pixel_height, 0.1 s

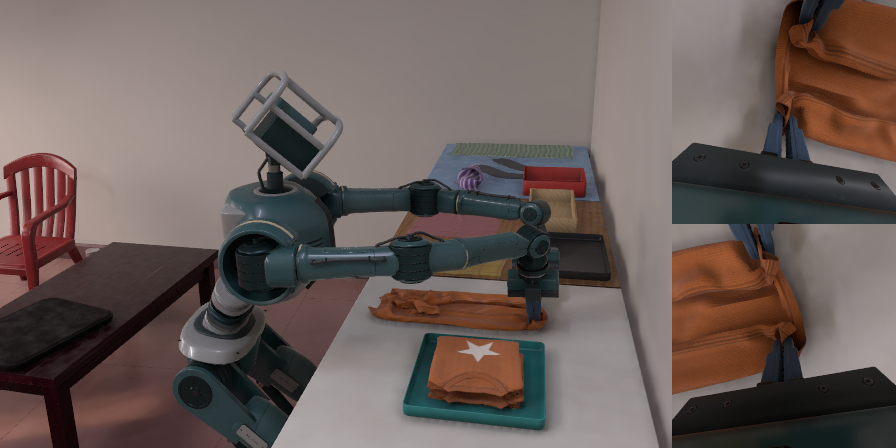R 433 753 1580, 12 97 22, 96 -6 -26, 3. L 466 756 1701, -1 98 -20, -97 4 24, 7. Base. Camera 781, -1 31 95, 100 3 0

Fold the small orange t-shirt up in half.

R532311039500500499497 L533291036499500498501 B500500500
